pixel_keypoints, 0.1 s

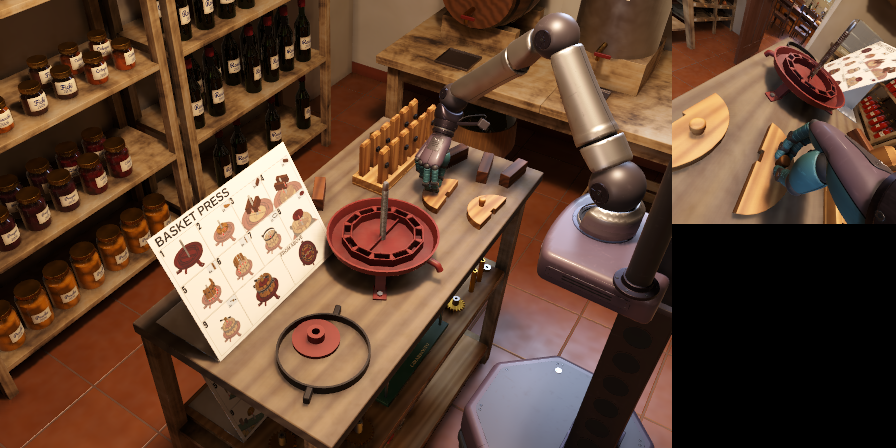R 270 -104 1790, 7 79 61, -59 53 -62, 7, tips 16 37 123, 23 59 125, 6 59 125, -10 40 61, -21 40 55. Base. Camera 1119, 0 -76 -65

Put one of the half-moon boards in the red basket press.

R599384500600439498597444501t501513495i499494498m500493497r500501497l500501498 B500500500
